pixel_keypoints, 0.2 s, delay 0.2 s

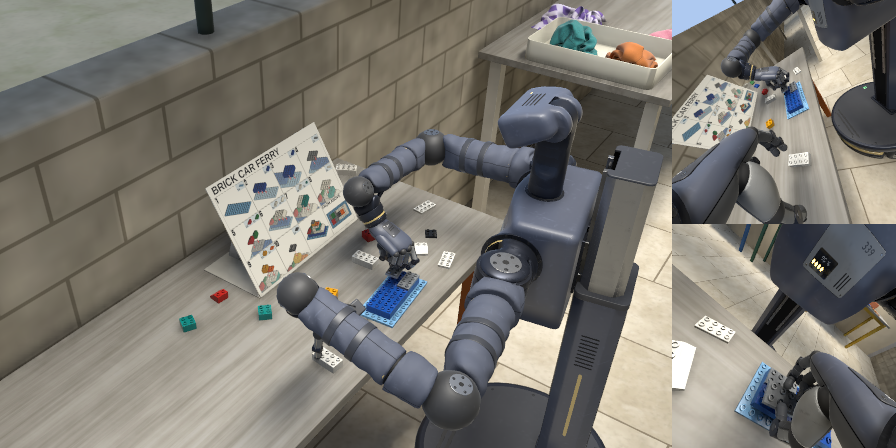R 151 107 1808, 1 82 57, 85 30 -44, 11, tips 17 29 107, 18 64 108, 6 45 62, -10 43 56, -22 42 51. L -22 225 1449, 0 82 57, -28 55 -79, 76, tips 15 -1 124, 24 -93 125, 6 -93 125, -10 -40 66, -21 -39 60. Base. Camera 1177, 0 -82 -57

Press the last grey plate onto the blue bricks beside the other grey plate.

R562508503555565502564569503t500501499i500496498m500499504r500499503l501499503 L487598500481690502495646498t500501500i500500500m500500500r500500499l499500500 B500500500
